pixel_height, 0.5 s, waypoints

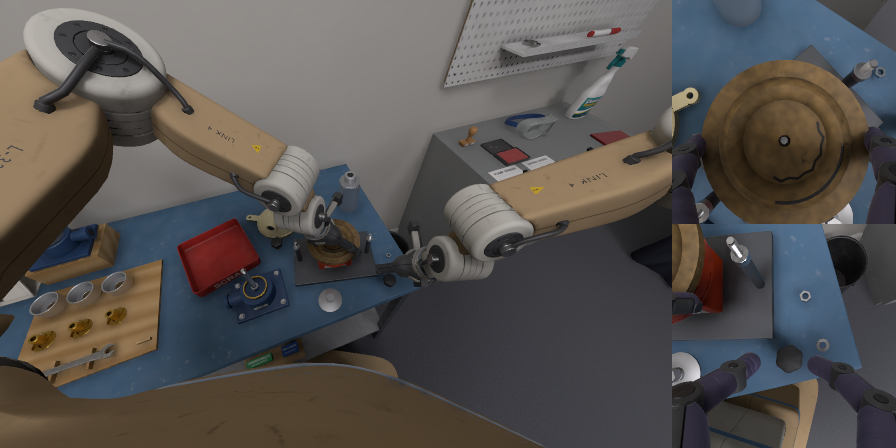R 143 513 243, -14 92 36, 99 12 8, 39, tips 0 -28 146, 0 28 146. L -8 503 323, 21 91 36, 86 0 -51, 126, tips 0 74 146, 0 -72 147. Base. Head 7 53. Camera 604, 0 80 60, 100 0 0

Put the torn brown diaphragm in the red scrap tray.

R394269091500500500501t500501500i500500500 L331232134500500500488t500483505i500524505
